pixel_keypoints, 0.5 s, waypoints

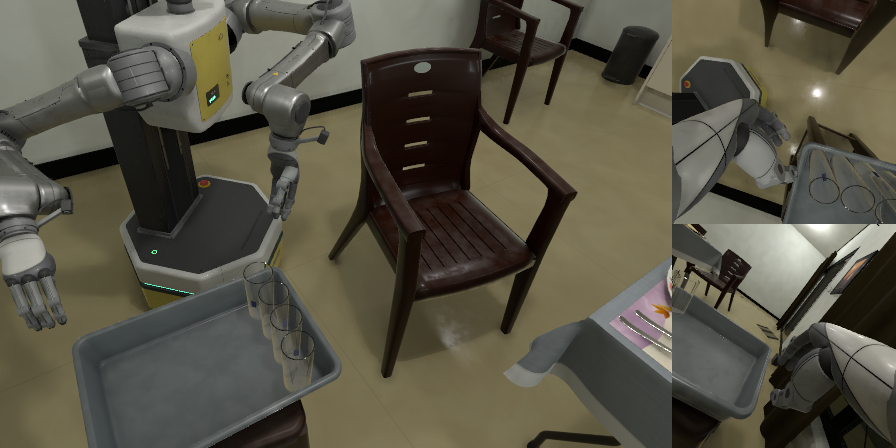R -503 158 780, 18 93 32, 49 20 -85, 40, tips 14 22 134, 25 79 135, 6 79 135, -11 80 131. L -128 -28 980, -23 97 -10, -2 -11 -99, 41, tips 14 -22 134, 25 -79 135, 6 -79 135, -11 -80 131. Camera 1337, 7 -74 -67

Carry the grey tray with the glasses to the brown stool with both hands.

done
